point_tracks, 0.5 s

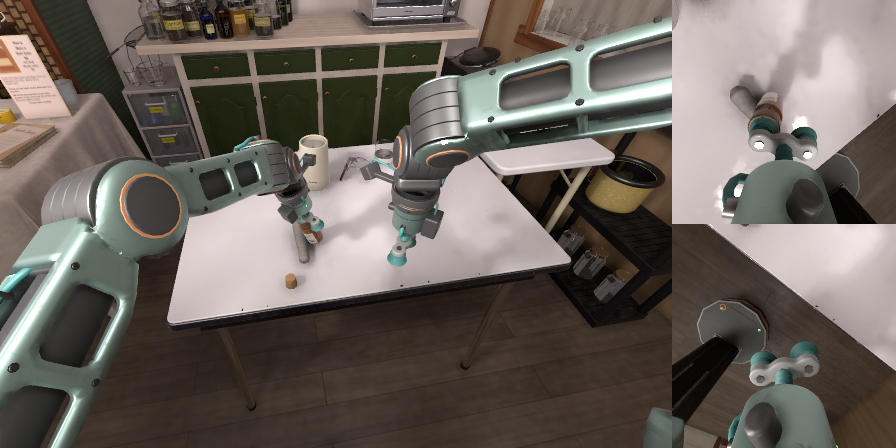R 115 45 564, -2 74 68, 50 -58 64, 40. L -62 -7 776, 25 53 81, 75 43 -51, 0. Camera 641, 0 -72 -69
0: (413.5, 193.6, 0.483)
1: (394.6, 260.2, 0.545)
2: (407.3, 238.3, 0.584)
10: (291.1, 189.3, 0.678)
11: (312.2, 221.8, 0.771)
12: (306.2, 218.3, 0.781)

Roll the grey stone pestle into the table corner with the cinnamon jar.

0: (413.6, 193.7, 0.483)
1: (394.6, 260.2, 0.545)
2: (407.3, 238.4, 0.583)
10: (281.1, 184.5, 0.683)
11: (298.6, 222.3, 0.770)
12: (293.9, 217.9, 0.781)
